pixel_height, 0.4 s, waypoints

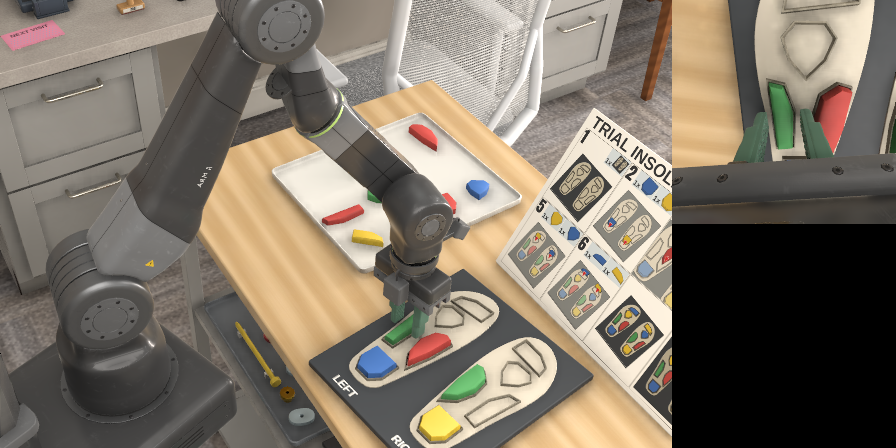R 118 1062 937, 0 100 0, 69 0 -72, 32. Base. Camera 1102, 1 68 74, 100 -1 0

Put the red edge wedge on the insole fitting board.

R403299067500502500500 B500500500
